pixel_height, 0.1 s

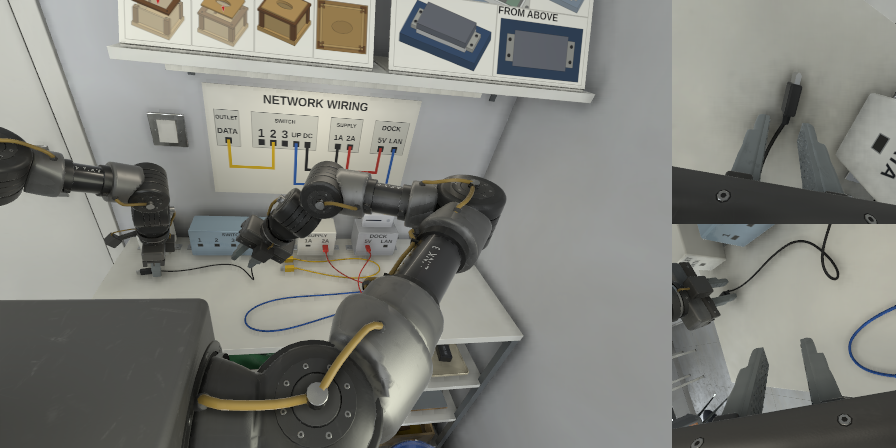R -155 495 540, -58 79 21, 82 57 9, 31. L -418 635 630, -19 97 12, -33 -18 93, 27. Base. Camera 654, 6 57 82, 99 -11 0

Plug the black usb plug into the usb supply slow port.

R244257159 L156266019500500500473
